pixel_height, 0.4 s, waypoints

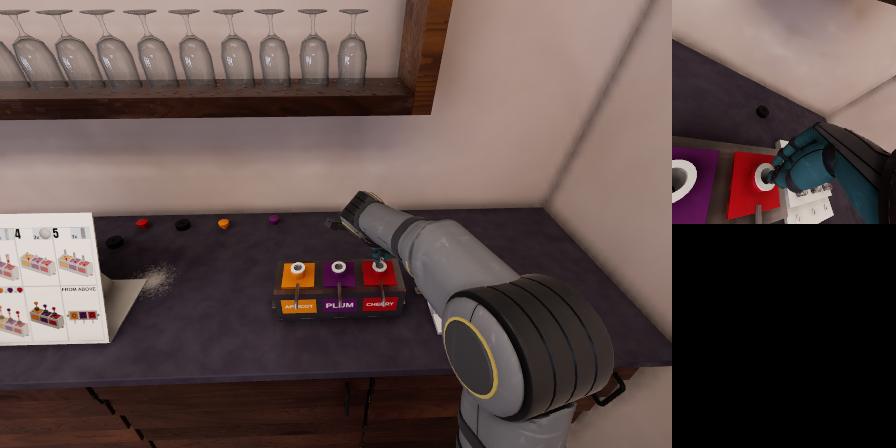R 101 498 502, 0 100 0, 61 0 79, 5, tips 13 29 105, 18 47 105, 4 48 106. Base. Camera 662, 0 63 78, 100 0 0

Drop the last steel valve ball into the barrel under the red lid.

R378260149500500500495t499508498i499497499m500495499
